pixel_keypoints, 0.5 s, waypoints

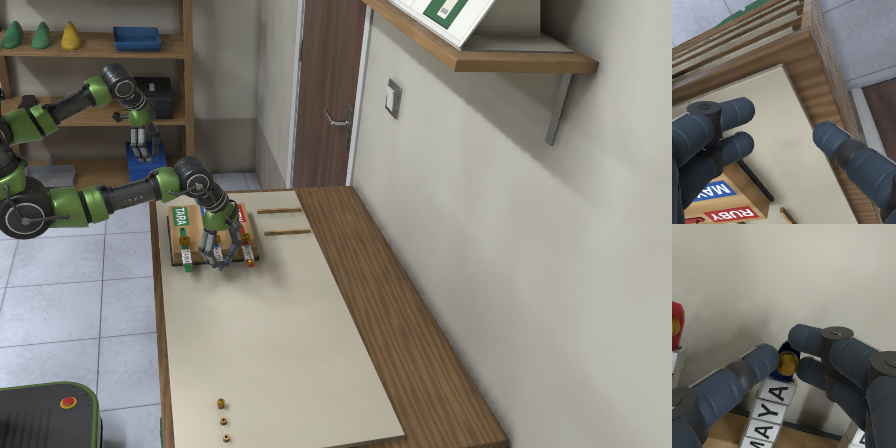R -273 90 1543, -5 93 36, -75 20 -63, 7, tips 0 -12 145, 12 11 146, -12 14 147. L -533 -201 1850, 11 92 39, 24 -40 88, 35, tips 0 26 146, 12 -26 147, -12 -25 146. Base. Camera 957, 10 -86 -51

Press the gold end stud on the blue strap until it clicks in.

R385483499390552498383555501t500505499i500498499m500493498 L306334500320389502309400498t500500500i500500500m500500500 B500500500
